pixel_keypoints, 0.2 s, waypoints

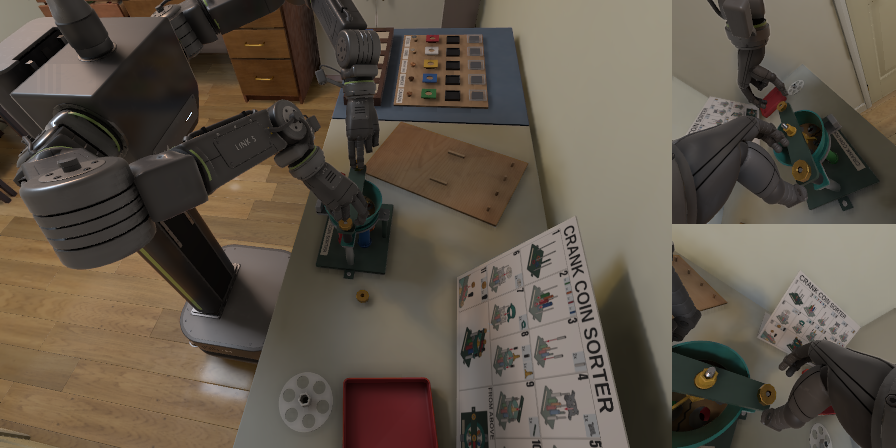R 15 -23 689, 10 59 80, 86 36 -37, 52, tips 12 7 104, 20 72 105, 6 71 105, -8 34 55, -18 33 50. L 45 -151 780, 10 59 80, 1 -80 59, 53, tips 12 -6 105, 20 -72 105, 5 -72 105, -8 -34 55, -18 -33 50. Base. Camera 1556, -10 -59 -80

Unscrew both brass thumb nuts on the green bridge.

R501416508494476503521492511t500509500i500492500m500492500r500500500l500500500 L516327506519383501520411511t500492500i500509500m500508500r500501500l500501501 B500500500
